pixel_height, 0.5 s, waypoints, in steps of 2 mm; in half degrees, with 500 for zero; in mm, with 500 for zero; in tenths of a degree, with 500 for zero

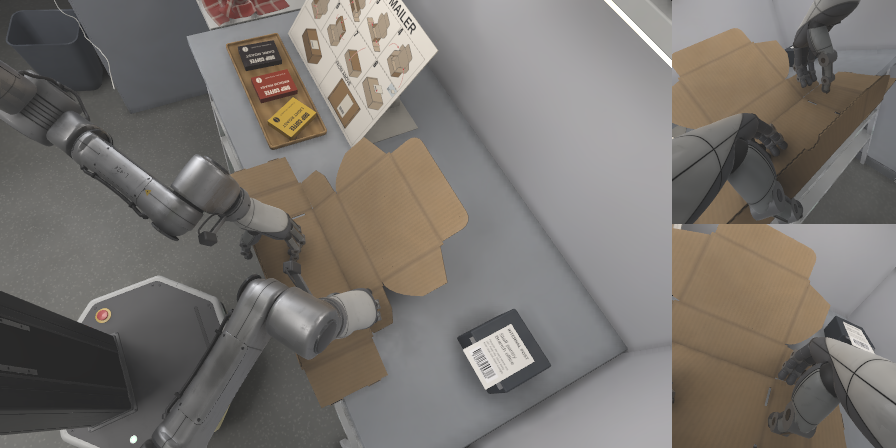R 86 767 176, -13 98 13, 96 9 26, 48, tips 13 18 134, 25 82 135, 6 83 135, -12 88 133. L -56 799 290, -2 97 -23, -99 -5 -11, 74, tips 11 -5 134, 25 -97 136, 6 -94 135, -12 -93 131. Base. Camera 1622, 9 90 42, 100 -10 0

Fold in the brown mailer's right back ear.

R377339421488507506500t500500500i500500500m500500500r501497499 L269257405498501504505t501499501i500500500m501489501r500488500 B500500500
